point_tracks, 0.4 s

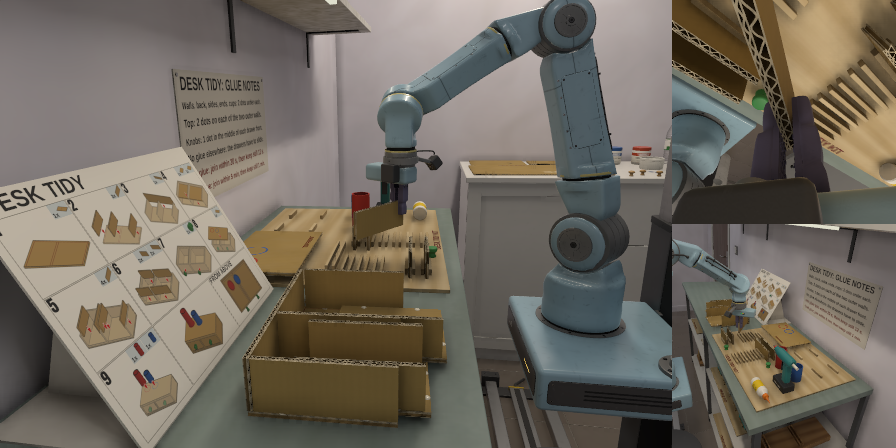R 131 -33 972, 2 96 27, -70 -17 69, 6. Base. Camera 1205, -3 -96 -26
0: (399.7, 148.0, 0.940)
1: (404.1, 207.9, 0.963)
2: (394.0, 206.0, 0.981)
base: (0.000, 0.000, 0.000)

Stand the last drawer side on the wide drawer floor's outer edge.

0: (408.2, 149.6, 0.855)
1: (410.5, 215.2, 0.878)
2: (404.2, 213.0, 0.896)
